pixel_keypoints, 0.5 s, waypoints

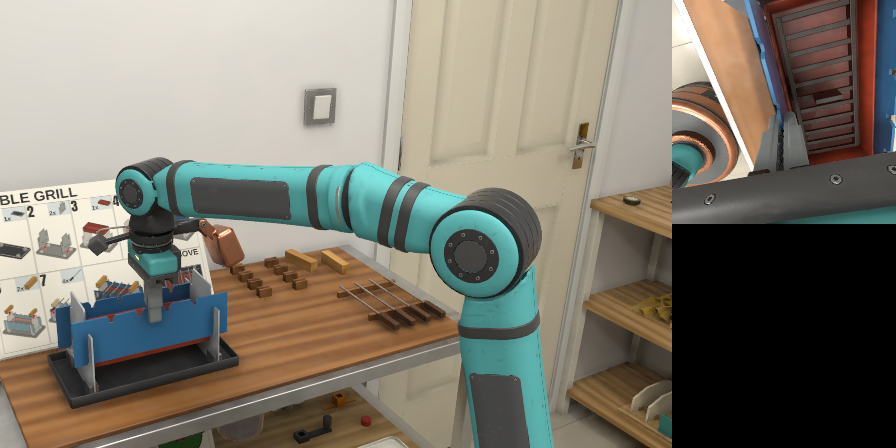R -308 151 1286, -6 94 34, -54 -32 78, 3. Camera 742, 6 -94 -35

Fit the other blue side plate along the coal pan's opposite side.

R317552506320652508317645505
